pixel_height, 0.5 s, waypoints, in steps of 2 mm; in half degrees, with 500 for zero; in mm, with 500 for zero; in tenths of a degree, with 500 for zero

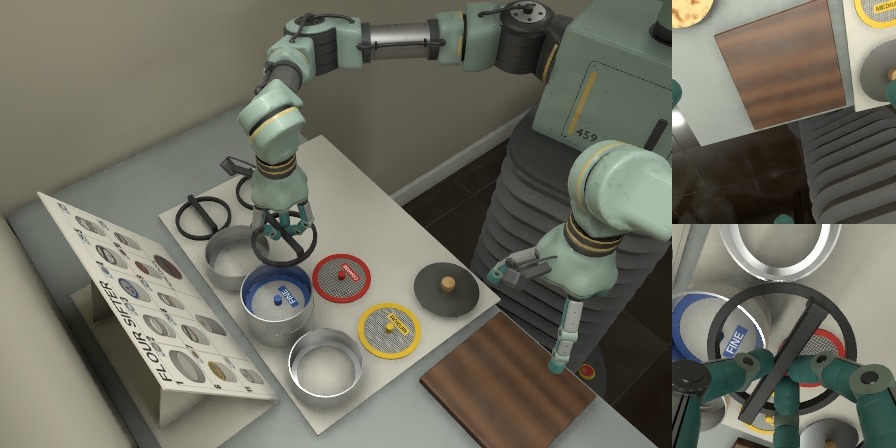R -84 764 621, 1 100 0, 79 -1 61, 10, tips 0 -16 146, 8 7 143, -8 7 144. L 288 655 400, 0 100 0, -79 0 62, 142, tips 0 82 147, 71 -41 147, -71 -41 147. Base. Camera 1795, 0 77 64, 100 -1 0

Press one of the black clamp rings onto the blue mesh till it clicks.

R276274502500500501490t500507497i496496497m503496498 L550306570500500500500 B500500500
